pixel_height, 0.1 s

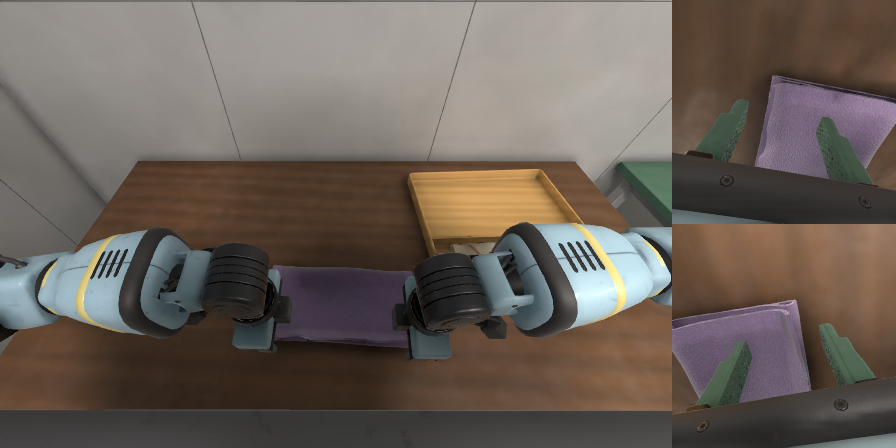R 130 510 179, -1 99 12, -3 12 -99, 66. L -112 508 192, 2 99 12, 3 -12 99, 66. Base. Head 0 50. Camera 559, 0 77 64, 100 0 0

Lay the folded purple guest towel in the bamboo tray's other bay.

R409331049500500499493 L272324050500500500493 B500500500
